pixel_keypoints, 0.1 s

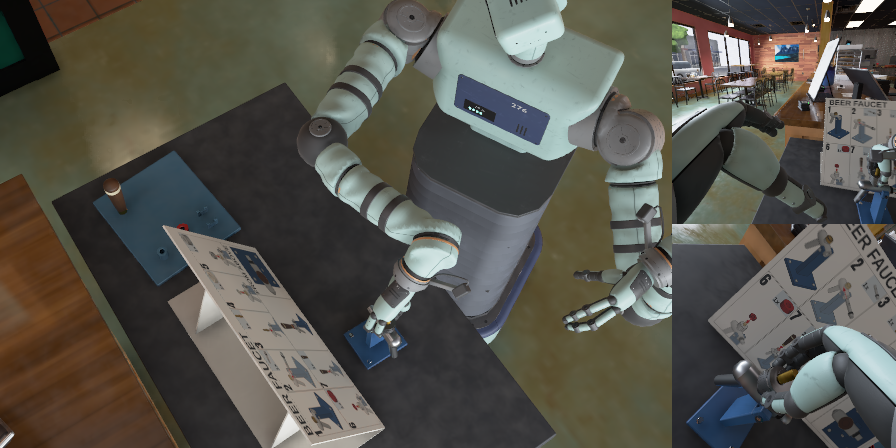R 91 176 1461, -2 46 89, -78 55 -30, 24, tips 11 21 104, 20 57 105, 5 56 105. L 375 116 1289, -78 18 59, 34 -68 65, 81, tips 13 10 103, 18 -89 104, 3 -89 105. Base. Camera 1522, 2 -46 -89

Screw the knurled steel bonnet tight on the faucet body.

R555608500561636500539656500t501501500i500503500m500502500 L813593500741574500731644500 B500500500
